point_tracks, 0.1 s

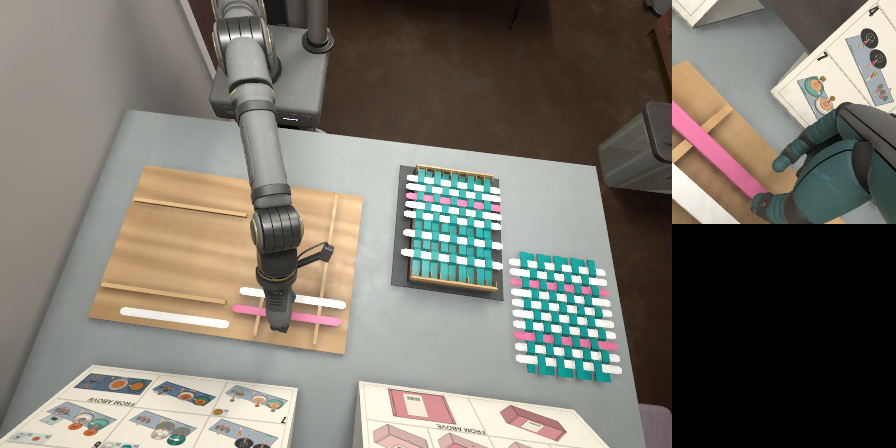R -95 169 612, -5 32 95, -12 94 -33, 12, tips 13 22 104, 13 57 105, 6 37 62. Base. Camera 690, 5 -33 -94
0: (277.3, 306.9, 0.499)
1: (286.6, 303.1, 0.617)
2: (283.7, 320.5, 0.607)
3: (0.013, 0.022, 0.104)
4: (0.013, 0.057, 0.105)
5: (0.006, 0.037, 0.062)
base: (0.000, 0.000, 0.000)

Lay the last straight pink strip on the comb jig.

0: (276.9, 307.9, 0.500)
1: (286.2, 304.2, 0.619)
2: (283.3, 321.5, 0.608)
3: (0.012, 0.021, 0.104)
